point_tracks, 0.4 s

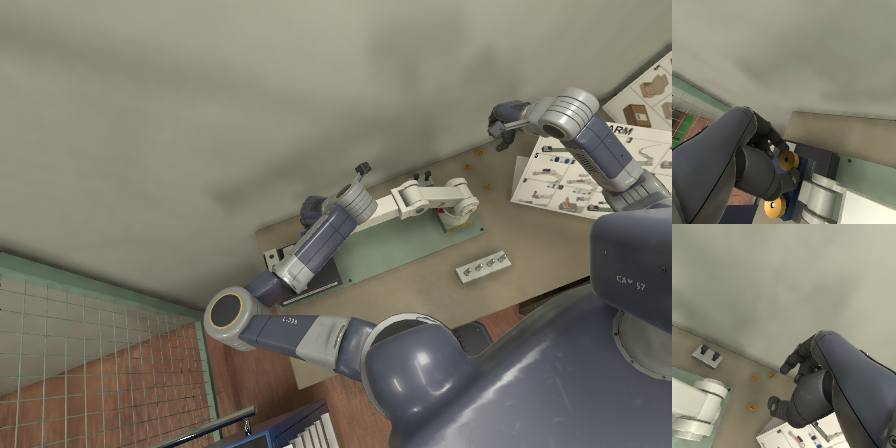R 392 -208 806, 12 39 91, -18 -90 40, 19, tips 14 23 124, 15 71 126, 7 43 74, -9 40 66, -22 39 59. L -32 -12 869, 12 39 91, 90 35 -27, 12, tips 15 -27 124, 15 -66 126, 6 -43 74, -10 -40 66, -21 -39 60. Base. Camera 1065, -13 -39 -91
0: (513.0, 102.9, 0.696)
1: (497.9, 144.5, 0.798)
2: (491.9, 132.0, 0.814)
3: (0.014, 0.023, 0.124)
4: (0.015, 0.071, 0.126)
5: (0.007, 0.043, 0.074)
6: (-0.009, 0.040, 0.066)
7: (-0.022, 0.039, 0.059)
10: (314.7, 197.6, 0.759)
11: (328.4, 220.7, 0.864)
12: (317.5, 216.5, 0.873)
13: (0.015, -0.027, 0.124)
14: (0.015, -0.066, 0.126)
15: (0.006, -0.043, 0.074)
16: (-0.010, -0.040, 0.066)
17: (-0.021, -0.039, 0.060)
base: (0.000, 0.000, 0.000)

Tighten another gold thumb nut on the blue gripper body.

0: (513.0, 102.9, 0.696)
1: (497.8, 144.5, 0.798)
2: (491.9, 132.0, 0.814)
3: (0.015, 0.023, 0.124)
5: (0.006, 0.043, 0.074)
6: (-0.009, 0.040, 0.065)
7: (-0.021, 0.039, 0.059)
10: (314.6, 197.3, 0.759)
11: (325.8, 220.2, 0.866)
12: (319.9, 216.5, 0.872)
13: (0.017, -0.044, 0.119)
14: (0.018, -0.049, 0.120)
15: (0.006, -0.043, 0.068)
16: (-0.010, -0.040, 0.060)
17: (-0.020, -0.039, 0.056)
